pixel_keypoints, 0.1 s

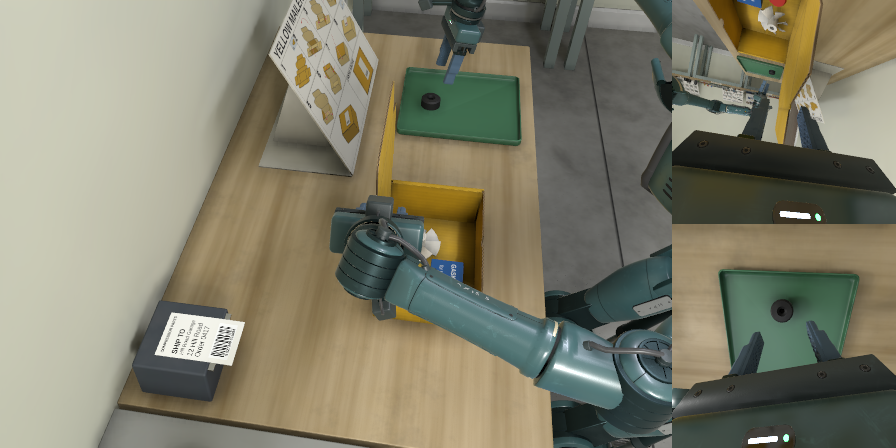R 234 -330 1456, -20 70 68, -10 -71 70, 61. L 63 -14 936, 13 -27 95, -99 -11 10, 40. Base. Camera 909, 0 -70 -72

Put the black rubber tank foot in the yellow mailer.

R624197503610288503603257503 L538522500 B500500500
